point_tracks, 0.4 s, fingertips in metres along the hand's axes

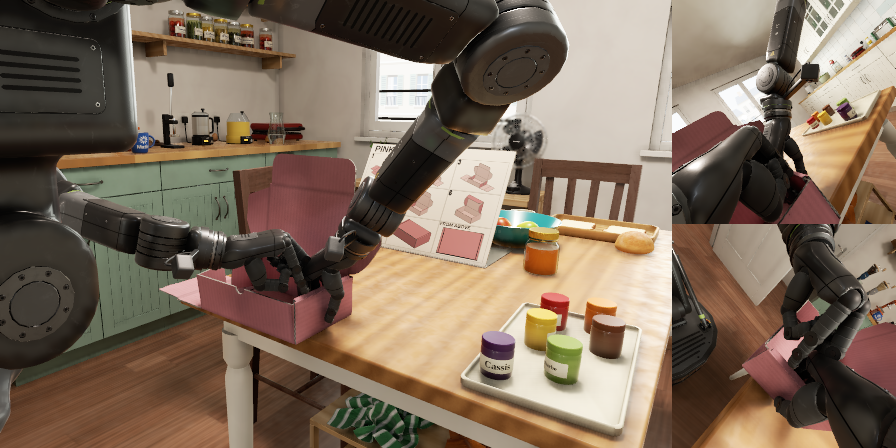R -19 152 808, 10 93 35, -87 -9 48, 5, tips 15 39 123, 21 60 125, 4 58 125, -12 57 122, -27 58 109. L -53 100 770, 62 71 34, -74 67 -5, 0, tips 21 -44 80, 18 -46 124, 6 -43 74, -10 -40 66, -22 -39 60. Base. Camera 353, 1 -97 -22
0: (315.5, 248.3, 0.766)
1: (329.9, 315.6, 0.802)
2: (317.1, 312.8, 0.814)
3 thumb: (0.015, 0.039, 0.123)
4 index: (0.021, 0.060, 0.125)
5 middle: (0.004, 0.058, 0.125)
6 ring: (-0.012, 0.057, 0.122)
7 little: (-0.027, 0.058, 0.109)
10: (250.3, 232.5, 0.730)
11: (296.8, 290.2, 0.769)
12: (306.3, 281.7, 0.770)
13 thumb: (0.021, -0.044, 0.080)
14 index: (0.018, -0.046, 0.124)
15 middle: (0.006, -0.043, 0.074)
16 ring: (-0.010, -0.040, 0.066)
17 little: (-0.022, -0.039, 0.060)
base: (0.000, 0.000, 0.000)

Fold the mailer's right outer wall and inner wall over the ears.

0: (314.5, 246.0, 0.767)
1: (329.4, 313.4, 0.803)
2: (315.6, 310.4, 0.816)
3 thumb: (0.015, 0.037, 0.123)
4 index: (0.021, 0.061, 0.125)
5 middle: (0.004, 0.060, 0.124)
6 ring: (-0.012, 0.058, 0.122)
7 little: (-0.027, 0.059, 0.109)
10: (251.6, 234.5, 0.730)
11: (297.3, 292.7, 0.770)
12: (306.8, 284.3, 0.771)
13 thumb: (0.021, -0.044, 0.081)
14 index: (0.017, -0.049, 0.125)
17 little: (-0.022, -0.038, 0.060)
